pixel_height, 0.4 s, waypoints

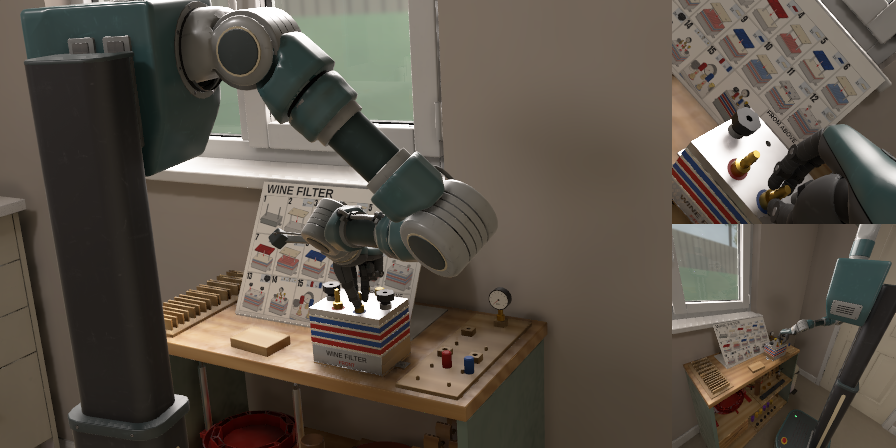R -2 562 1477, 11 98 15, 28 -17 94, 7, tips 14 36 124, 24 57 125, 6 60 127, -10 43 56, -22 41 51. Base. Camera 701, -2 27 96, 100 7 0

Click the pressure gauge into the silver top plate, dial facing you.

R367280169498503501520t501490500i500511500m500509499r500498505l501498505 B500500500
